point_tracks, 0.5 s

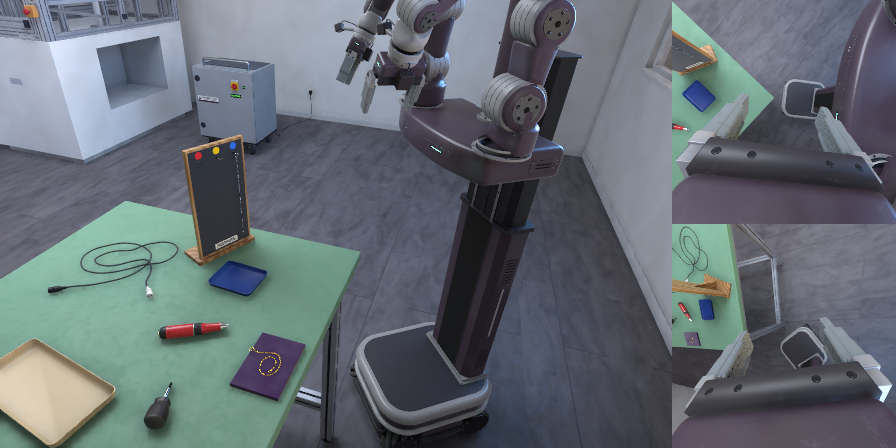R 27 -463 1358, -43 85 31, 19 -25 95, 94. L 115 -270 961, -16 54 82, 96 -10 26, 94. Base. Camera 693, 4 -85 -53
0: (360.2, 41.2, 1.321)
1: (340.2, 76.7, 1.304)
2: (346.2, 79.3, 1.412)
10: (401.3, 58.0, 0.862)
11: (409.0, 102.9, 0.976)
12: (362.1, 104.6, 0.946)
base: (0.000, 0.000, 0.000)

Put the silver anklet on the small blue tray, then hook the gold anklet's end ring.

0: (360.2, 41.3, 1.321)
1: (340.3, 76.8, 1.304)
2: (346.3, 79.3, 1.413)
10: (401.4, 57.8, 0.862)
11: (409.1, 102.8, 0.976)
12: (362.2, 104.4, 0.947)
base: (0.040, 0.061, -0.163)
